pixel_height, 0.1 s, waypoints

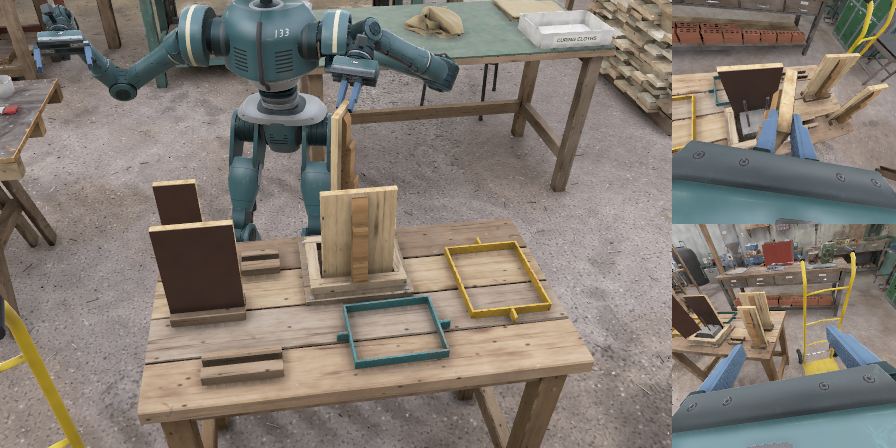R -719 634 1472, 34 28 -90, -92 -10 -38, 110. L 17 663 1289, -26 58 -77, -95 -1 31, 18. Base. Camera 1063, -1 62 78, 100 1 0

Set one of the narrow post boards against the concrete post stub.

R064065429 L356101407500473500482 B500500500
